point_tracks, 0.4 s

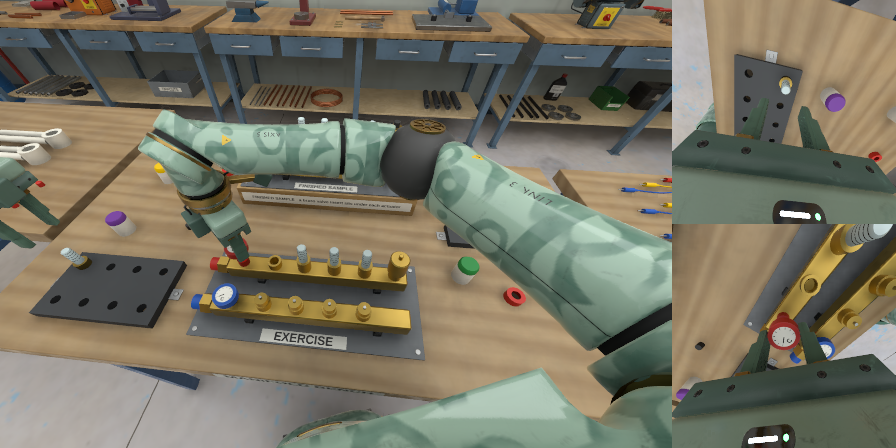R -188 41 476, 0 65 76, 68 56 -47, 40. L -542 11 460, -1 65 76, 11 -76 65, 43. Base. Head -14 50. Camera 1381, 0 -64 -77
0: (210.2, 199.1, 0.384)
1: (226.5, 235.8, 0.490)
2: (242.6, 255.1, 0.461)
10: (-37.6, 177.2, 0.369)
11: (50.0, 216.5, 0.481)
12: (20.0, 243.3, 0.440)
base: (0.000, 0.000, 0.000)
head: (-0.241, 0.871)

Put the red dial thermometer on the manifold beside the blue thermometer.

0: (210.8, 198.6, 0.384)
1: (227.9, 236.8, 0.488)
2: (241.7, 253.3, 0.464)
10: (-9.0, 199.4, 0.404)
11: (62.3, 230.8, 0.516)
12: (44.7, 256.9, 0.476)
